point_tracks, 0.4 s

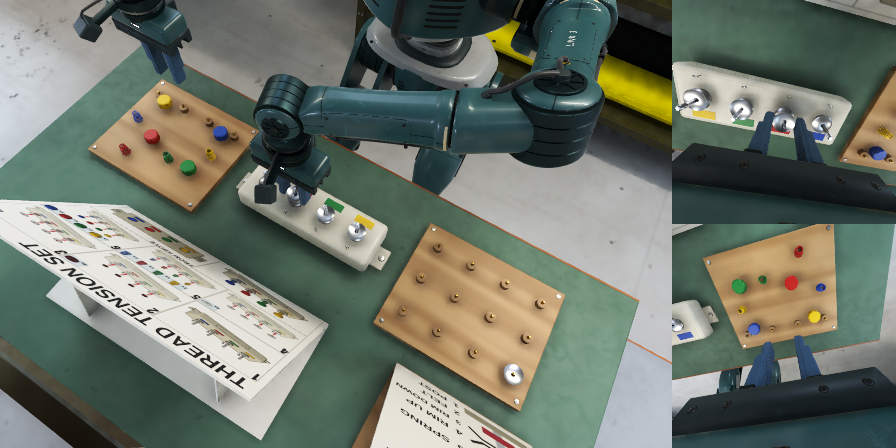R -280 -259 736, -3 43 90, -85 -48 20, 30. L -68 -54 724, -2 43 90, -85 -48 21, 29. Base. Camera 706, 3 -44 -90
0: (142.4, 6.3, 0.628)
1: (180.2, 75.2, 0.731)
2: (157.2, 63.1, 0.741)
10: (288.2, 148.3, 0.615)
11: (281.4, 183.5, 0.729)
12: (306.3, 197.4, 0.719)
base: (0.000, 0.000, 0.000)

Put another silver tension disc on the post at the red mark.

0: (142.5, 6.1, 0.628)
1: (180.2, 75.1, 0.731)
2: (157.3, 63.0, 0.741)
10: (288.8, 152.9, 0.626)
11: (283.8, 188.1, 0.738)
12: (304.3, 199.6, 0.730)
